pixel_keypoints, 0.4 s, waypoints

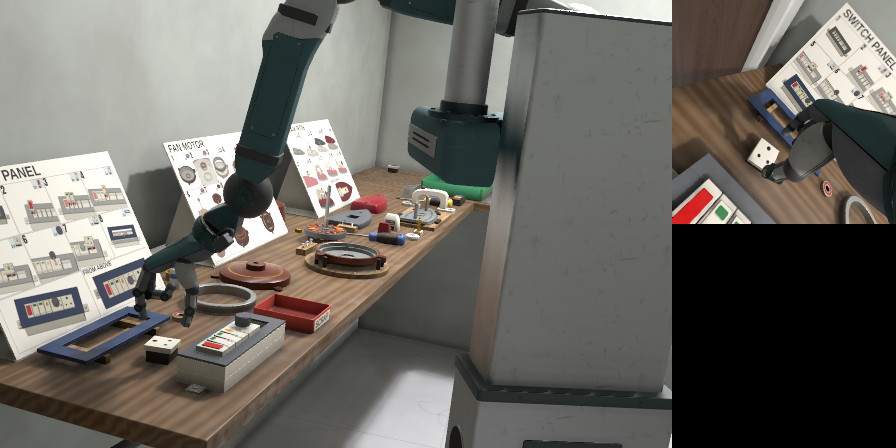R -269 144 1216, -10 98 17, -98 -13 14, 36, tips 15 12 125, 15 82 125, 6 44 74. Base. Camera 504, 10 -97 -22

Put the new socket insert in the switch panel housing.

R332563506345676506308668506t500500500i500501500m500500500 B500500500
